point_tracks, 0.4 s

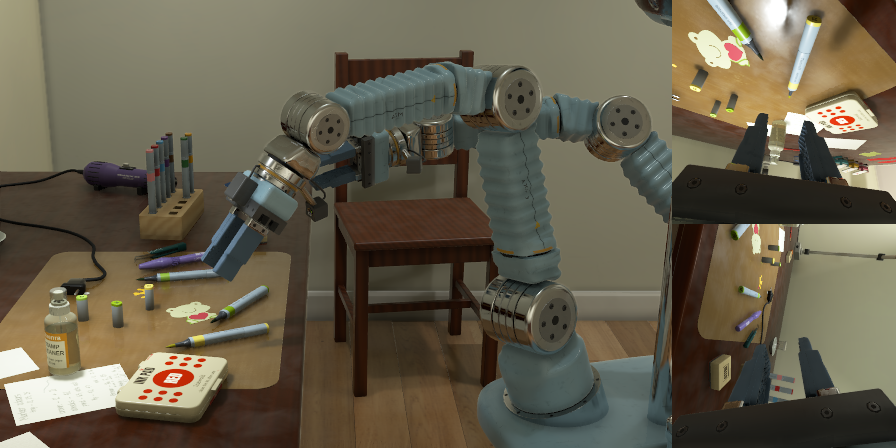R -29 -86 1621, -87 31 -37, -2 -79 -61, 34. L -151 51 1302, -56 83 -2, 44 28 -85, 36. Camera 555, 0 -95 -31
0: (380.2, 149.5, 1.666)
1: (317.8, 184.0, 1.637)
2: (316.7, 156.8, 1.604)
10: (270.6, 186.3, 1.304)
11: (227.0, 269.1, 1.278)
12: (212.1, 255.8, 1.326)

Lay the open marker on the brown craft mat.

done
